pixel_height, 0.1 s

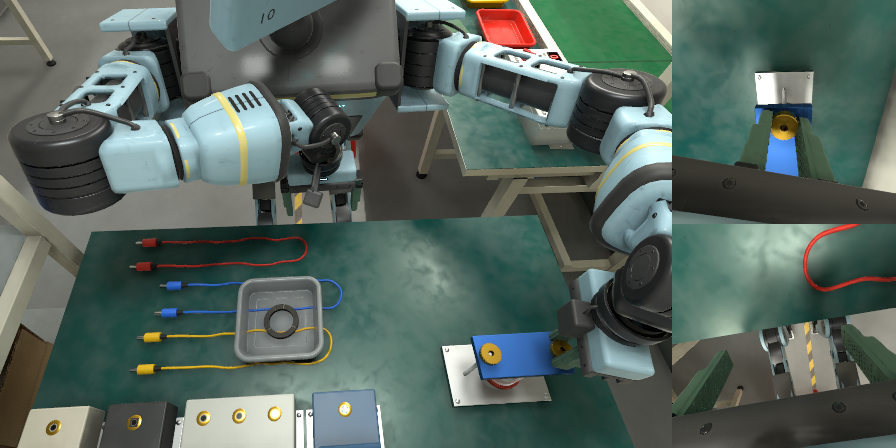R -13 597 436, 1 100 0, -99 1 -11, 110. L 310 514 148, -1 100 0, -19 0 -98, 24. Base. Camera 644, 2 83 55, 100 -2 0

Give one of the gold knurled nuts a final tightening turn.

R321205047 L562348130500497500476 B500500500
